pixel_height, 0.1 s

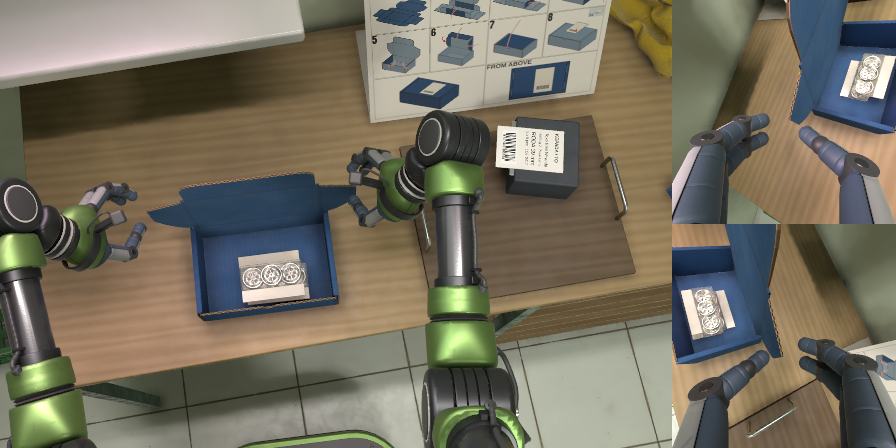R 30 1163 388, -48 81 33, 14 -30 94, 32, tips 0 -25 145, 12 24 146, -12 24 147. L -315 1143 336, 35 78 52, 38 39 -84, 32, tips 0 25 146, 12 -24 147, -12 -24 147. Base. Camera 1354, 0 96 27, 100 0 0

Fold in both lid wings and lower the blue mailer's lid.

R351186180498499500501t500499500i500500500m500500500 L151210186488505498501t500500500i500500501m500500500 B500500500
